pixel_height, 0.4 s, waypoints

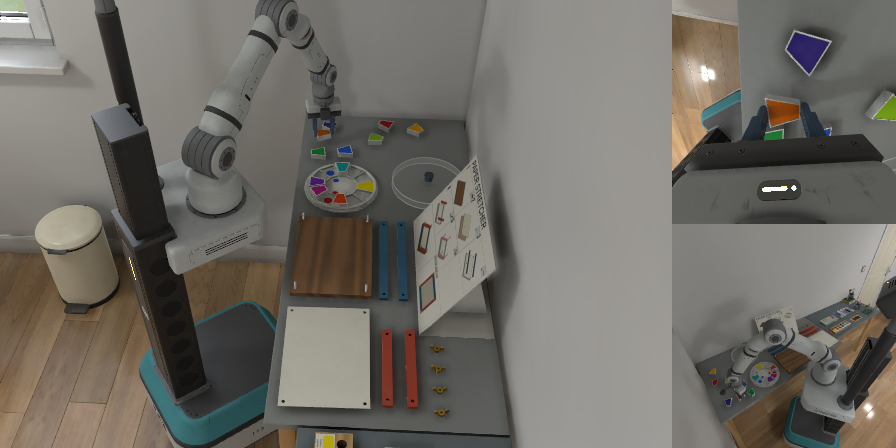R -28 1366 1871, 0 100 0, 98 0 19, 46. Base. Camera 1414, 1 69 72, 100 -1 0

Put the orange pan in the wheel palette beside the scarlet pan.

R328131088500460500492 B500500500
